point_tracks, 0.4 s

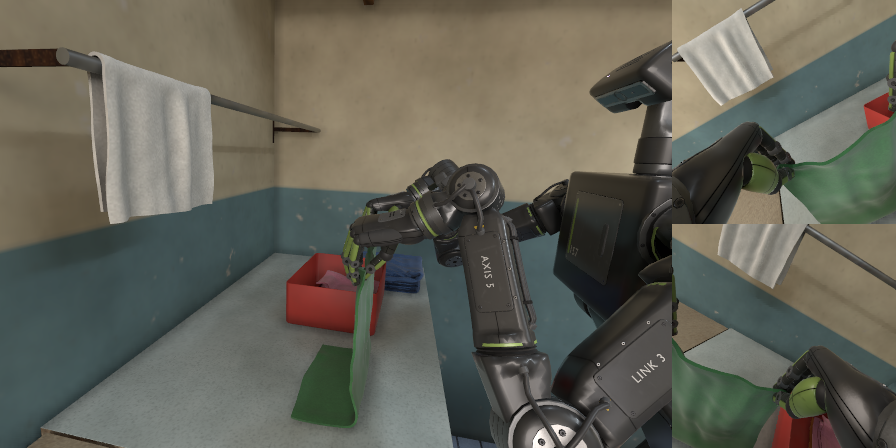R 77 40 751, -37 93 7, -92 -37 12, 0, tips 16 38 125, 22 50 125, 5 49 126, -13 47 122, -28 49 110. L 40 80 561, -28 85 44, 93 36 -11, 0, tips 15 -39 124, 22 -50 126, 5 -49 126, -13 -47 122, -27 -49 110. Base. Camera 487, 4 -98 -21
0: (389.3, 191.2, 0.743)
1: (373.4, 242.7, 0.750)
2: (365.1, 239.3, 0.752)
3: (0.016, 0.038, 0.125)
4: (0.022, 0.050, 0.125)
5: (0.005, 0.049, 0.126)
6: (-0.013, 0.047, 0.122)
7: (-0.028, 0.049, 0.110)
10: (383.9, 208.4, 0.508)
11: (364.5, 272.8, 0.560)
12: (353.4, 268.3, 0.562)
13: (0.015, -0.039, 0.124)
14: (0.022, -0.050, 0.126)
15: (0.005, -0.049, 0.126)
16: (-0.013, -0.047, 0.122)
17: (-0.027, -0.049, 0.110)
base: (0.000, 0.000, 0.000)

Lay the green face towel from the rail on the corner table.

0: (393.7, 206.4, 0.747)
1: (384.5, 259.1, 0.752)
2: (375.9, 256.8, 0.755)
3: (0.020, 0.075, 0.105)
4: (0.018, 0.027, 0.115)
5: (0.005, 0.037, 0.119)
10: (390.2, 230.3, 0.513)
11: (379.4, 294.6, 0.562)
12: (367.8, 291.4, 0.565)
13: (0.020, -0.075, 0.105)
14: (0.019, -0.029, 0.114)
15: (0.006, -0.036, 0.119)
